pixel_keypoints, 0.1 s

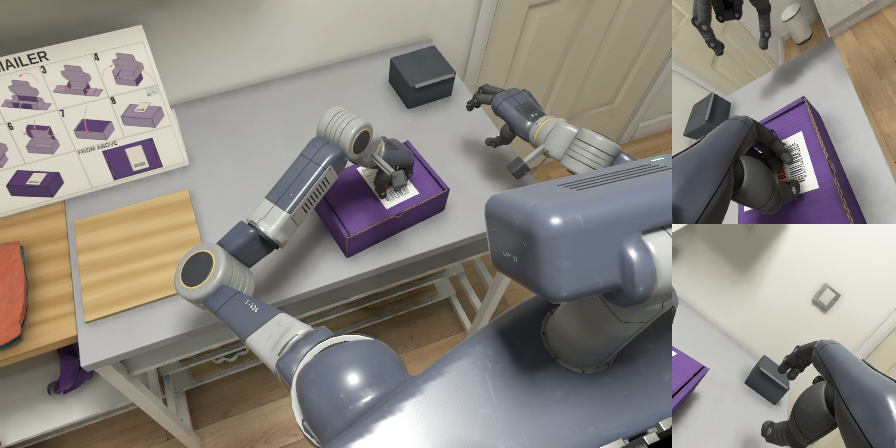R 282 -193 1023, -27 5 96, -42 -91 -7, 59, tips 15 10 125, 24 84 126, 6 84 125, -10 40 66, -21 39 60. L 105 -69 1038, -3 58 81, -77 51 -39, 19, tips 15 -29 125, 21 -63 125, 4 -64 125, -12 -65 122, -27 -67 109. Base. Camera 1715, -2 -56 -83

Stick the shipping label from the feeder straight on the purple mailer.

R681324502653379502636318502t500500500i500500500m500500500l500500500 L554369472540444475557425478t500499500i500498501m499500501r500499500l500500500 B500500500
